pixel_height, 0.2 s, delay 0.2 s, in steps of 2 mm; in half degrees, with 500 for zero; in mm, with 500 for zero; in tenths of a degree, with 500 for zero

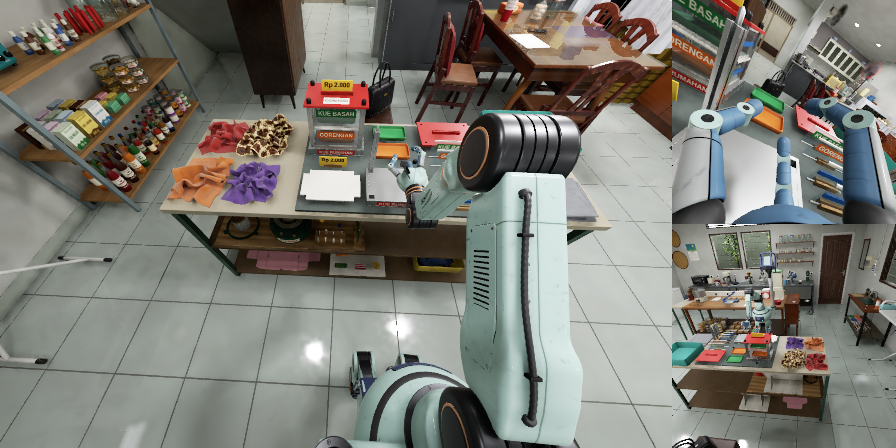R 245 525 622, 0 0 100, 100 -3 0, 56, tips 0 -36 147, 31 18 147, -31 18 146. Base. Camera 1507, 0 84 55, 100 0 0

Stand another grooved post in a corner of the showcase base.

R437156502500502501501t500500500i500500500m500500500 B500500500
